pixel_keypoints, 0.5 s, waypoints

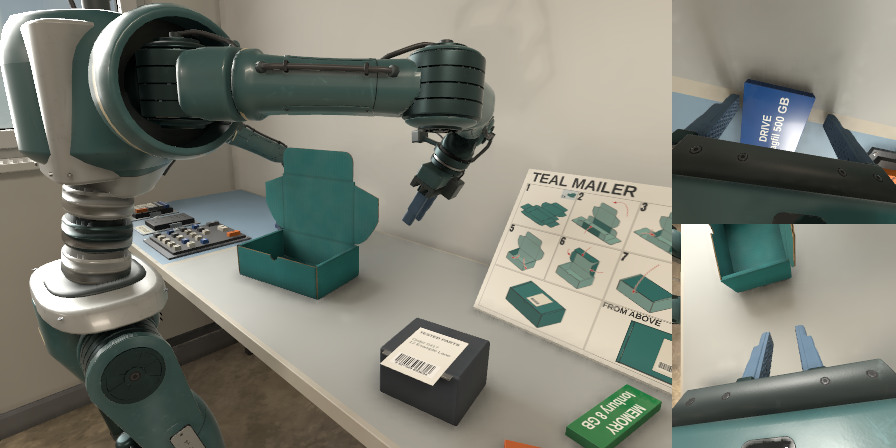R 156 -16 874, -38 75 54, 61 -23 76, 30. L -124 8 1380, 2 96 30, -75 21 -63, 110. Base. Camera 422, -2 -96 -29

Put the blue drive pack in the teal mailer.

R607413500 L458447500448507509472498492 B500500500
